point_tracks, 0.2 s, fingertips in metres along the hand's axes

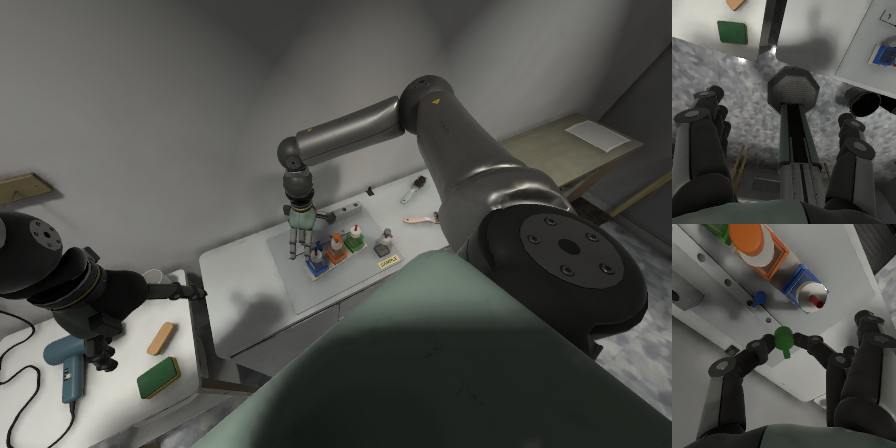R -94 39 774, 0 62 79, -18 77 -61, 16, tips 0 -18 144, 23 83 143, 0 16 146, -23 81 144. L -309 166 404, 0 60 80, 78 -50 38, 126, tips 0 76 145, 23 -74 147, 0 -74 147, -23 -74 147. Base. Head -39 53. Camera 804, 0 -60 -80
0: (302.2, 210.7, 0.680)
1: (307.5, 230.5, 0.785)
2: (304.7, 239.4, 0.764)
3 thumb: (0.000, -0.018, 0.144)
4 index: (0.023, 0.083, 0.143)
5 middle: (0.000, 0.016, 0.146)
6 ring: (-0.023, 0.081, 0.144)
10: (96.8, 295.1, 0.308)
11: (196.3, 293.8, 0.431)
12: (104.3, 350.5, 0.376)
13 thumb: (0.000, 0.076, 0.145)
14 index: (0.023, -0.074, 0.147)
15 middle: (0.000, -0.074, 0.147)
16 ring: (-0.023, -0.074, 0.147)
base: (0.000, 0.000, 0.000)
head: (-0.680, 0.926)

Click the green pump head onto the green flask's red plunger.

0: (310.2, 205.6, 0.673)
1: (313.2, 228.0, 0.774)
2: (313.8, 233.3, 0.761)
3 thumb: (0.000, 0.011, 0.129)
4 index: (0.023, 0.078, 0.145)
5 middle: (0.000, -0.027, 0.118)
6 ring: (-0.023, 0.079, 0.145)
10: (96.7, 295.1, 0.307)
11: (196.2, 293.8, 0.431)
12: (104.3, 350.6, 0.376)
